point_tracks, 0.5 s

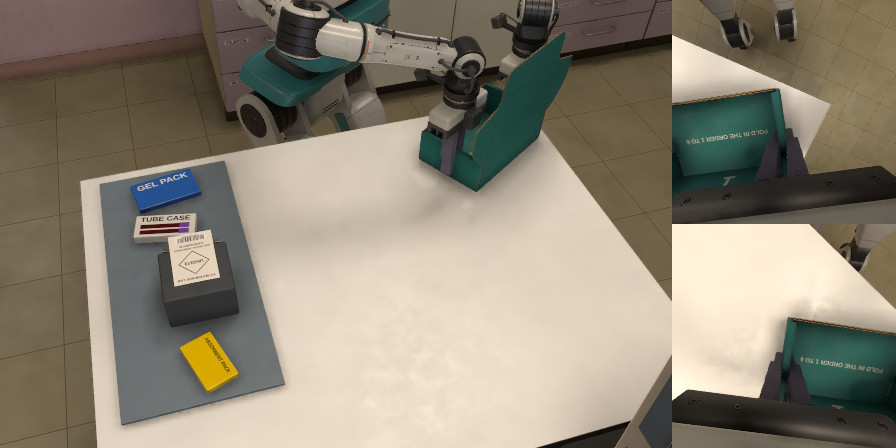R 235 -121 1491, 0 69 72, 68 -53 51, 9. L 393 -241 1598, 0 69 73, 68 -54 50, 9. Base. Camera 1030, 0 -68 -73
0: (455.6, 118.1, 1.404)
1: (444.4, 167.9, 1.483)
2: (452.8, 161.0, 1.498)
10: (522.3, 68.8, 1.511)
11: (515.9, 111.4, 1.605)
12: (508.6, 117.4, 1.591)
base: (0.000, 0.000, 0.000)

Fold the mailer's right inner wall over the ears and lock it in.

0: (454.8, 118.8, 1.404)
1: (444.2, 167.9, 1.485)
2: (451.8, 161.6, 1.498)
10: (521.4, 69.8, 1.510)
11: (514.7, 112.4, 1.604)
12: (508.1, 117.9, 1.591)
base: (0.000, 0.000, 0.008)
